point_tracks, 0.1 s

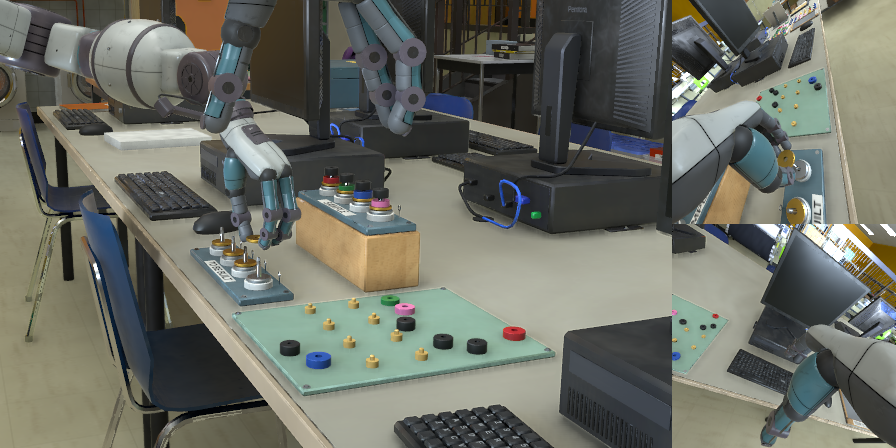R -23 -90 749, -1 97 23, 98 -4 19, 119, tips 21 -14 152, 30 130 154, 6 130 155. L -115 13 1412, -1 97 24, -77 -16 62, 28, tips 21 -32 153, 33 -82 154, 9 -80 154. Base. Camera 428, 1 -97 -23
0: (306.2, -48.5, 0.721)
1: (218.1, 110.5, 0.736)
2: (391.4, 107.8, 0.763)
3: (0.021, -0.014, 0.152)
4: (0.030, 0.130, 0.154)
5: (0.006, 0.130, 0.155)
10: (256.6, 151.8, 1.383)
11: (246.3, 228.8, 1.427)
12: (269.3, 234.1, 1.397)
13: (0.021, -0.032, 0.153)
14: (0.033, -0.082, 0.154)
15: (0.009, -0.080, 0.154)
base: (0.000, 0.000, 0.000)

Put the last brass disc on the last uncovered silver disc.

0: (306.4, -48.4, 0.722)
1: (218.2, 110.5, 0.736)
2: (391.5, 107.9, 0.763)
10: (256.4, 161.2, 1.387)
11: (249.7, 238.5, 1.426)
12: (265.5, 242.3, 1.406)
13: (0.021, -0.039, 0.152)
14: (0.033, -0.079, 0.154)
15: (0.009, -0.076, 0.153)
